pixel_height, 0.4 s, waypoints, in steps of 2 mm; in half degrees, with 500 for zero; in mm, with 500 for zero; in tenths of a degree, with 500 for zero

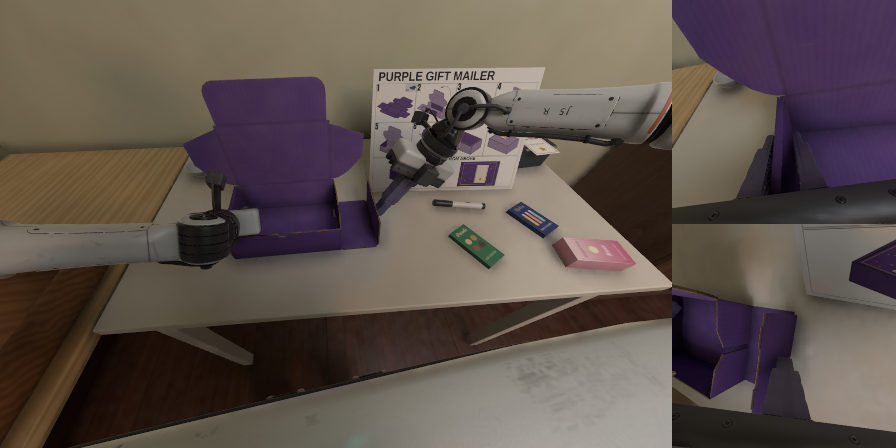R 107 405 369, -45 89 -5, 89 45 10, 0. L -248 427 377, -23 62 75, 97 10 22, 25. Base. Camera 1236, 0 78 62, 100 0 0

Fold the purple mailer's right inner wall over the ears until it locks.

R375212407501500486502 L238215396502497503497 B500500499
